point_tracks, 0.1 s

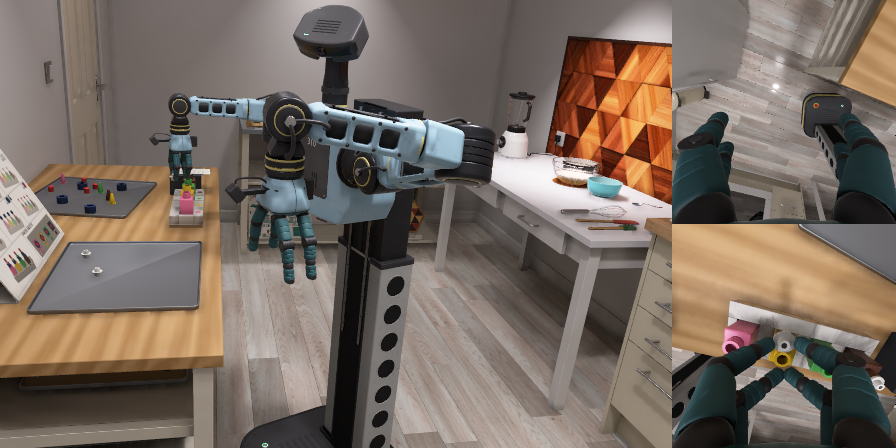R -494 -155 1833, -8 94 32, -45 -32 83, 17, tips 18 -16 130, 19 17 131, -19 7 127, -19 -7 127. L -87 52 911, -7 94 34, -52 -32 79, 112, tips 19 66 131, 19 -66 131, -19 -66 131, -19 66 131. Base. Camera 1482, 7 -94 -33
0: (178.9, 136.6, 1.794)
1: (180.6, 175.6, 1.818)
2: (178.0, 172.7, 1.849)
3: (0.018, -0.016, 0.130)
4: (0.019, 0.017, 0.131)
5: (-0.019, 0.007, 0.127)
6: (-0.019, -0.007, 0.127)
10: (283.0, 182.4, 0.871)
11: (262.4, 241.3, 0.963)
12: (299.5, 272.0, 0.859)
13: (0.019, 0.066, 0.131)
14: (0.019, -0.066, 0.131)
15: (-0.019, -0.066, 0.131)
16: (-0.019, 0.066, 0.131)
base: (0.000, 0.000, 0.000)

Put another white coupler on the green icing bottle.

0: (188.2, 133.2, 1.851)
1: (189.6, 170.4, 1.882)
2: (188.0, 168.7, 1.900)
3: (0.018, -0.010, 0.127)
4: (0.019, 0.005, 0.127)
5: (-0.019, 0.006, 0.127)
6: (-0.019, -0.006, 0.126)
10: (283.0, 182.4, 0.871)
11: (262.3, 241.3, 0.963)
12: (299.4, 272.0, 0.859)
